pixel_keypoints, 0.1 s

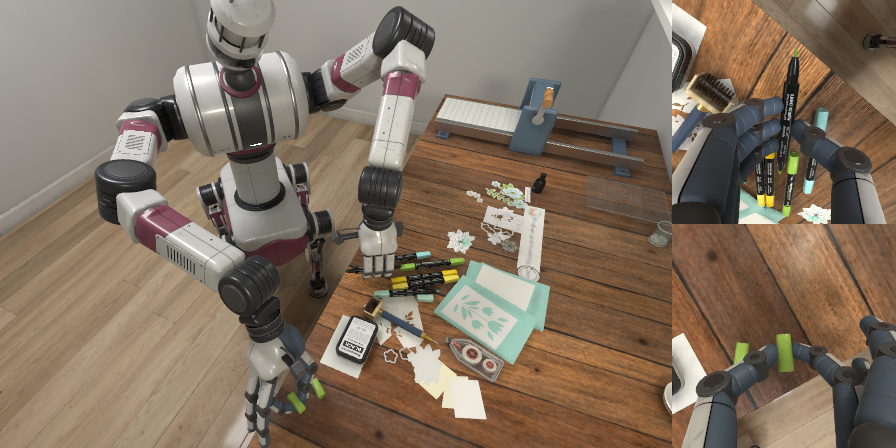R -70 306 640, 26 91 32, -75 40 -52, 7, tips 0 -13 143, 23 78 145, 0 13 145, -23 77 145. L 86 97 837, 2 70 71, -12 -70 70, 7, tips 0 15 144, 23 -9 146, 0 -10 146, -23 -10 146. Camera 714, -3 -71 -71

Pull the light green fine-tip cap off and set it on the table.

R440687521464762518456773523t500533478i500501500m500451459r500500500 L539519520536566515537576521t500465480i500524486m500522489r500522489
